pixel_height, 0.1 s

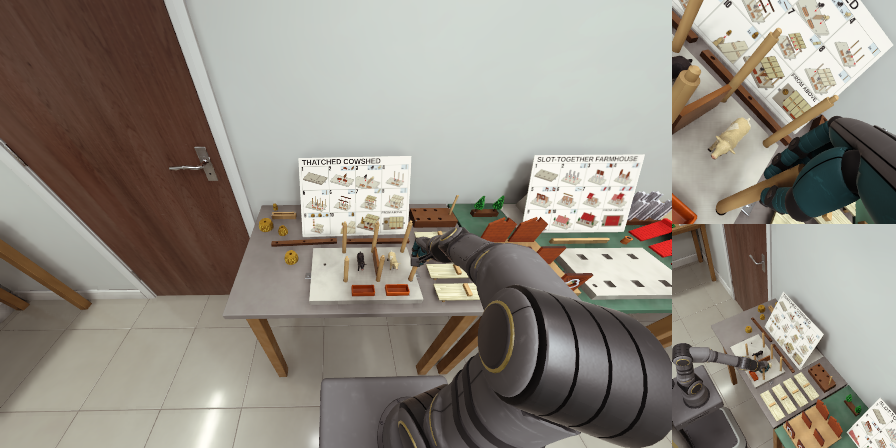R 241 541 428, 0 100 2, -1 -2 100, 6, tips 12 29 105, 20 47 106, 5 48 105. Base. Camera 662, 0 68 74, 100 0 0

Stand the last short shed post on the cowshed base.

R416261114500500500494t501514495i498492497m500492496 B500500500
